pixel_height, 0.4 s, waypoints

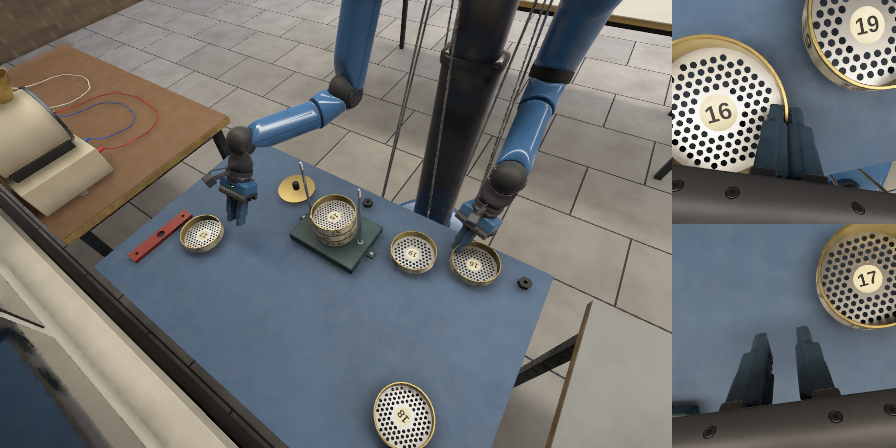R -338 715 553, -27 86 -43, -85 0 53, 24. L 274 767 466, -34 91 -23, -57 -1 82, 5. Base. Camera 800, -6 81 59, 100 8 0

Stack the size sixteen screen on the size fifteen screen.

L457237062500505500495 B500500500
